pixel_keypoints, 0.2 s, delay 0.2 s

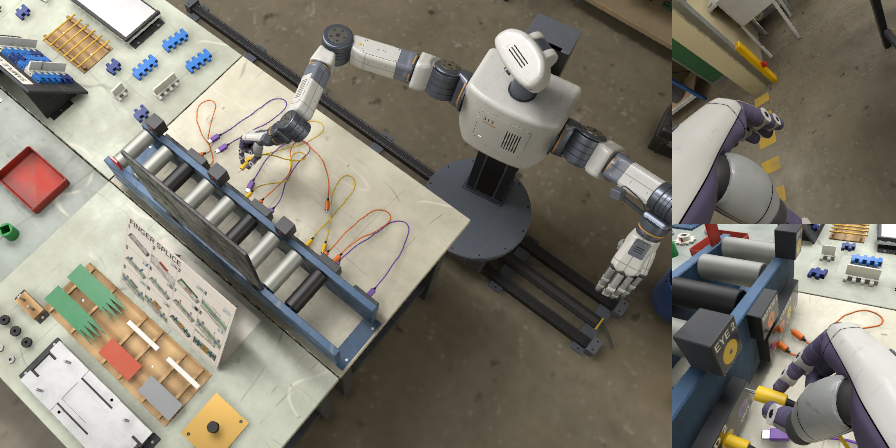R -272 -187 1944, -34 74 58, -78 -57 27, 3, tips 17 33 124, 16 58 126, 7 45 63, -10 43 56, -22 42 51. L 651 105 1515, 3 38 93, 52 -80 31, 96, tips 15 12 123, 21 -106 124, 4 -106 125, -13 -107 122, -28 -104 102. Base. Camera 1880, -3 -38 -93

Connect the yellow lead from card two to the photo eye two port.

R409355493400404495397400493t501510497i502488496m500499500r500500500l501499501 L792539500 B500500500
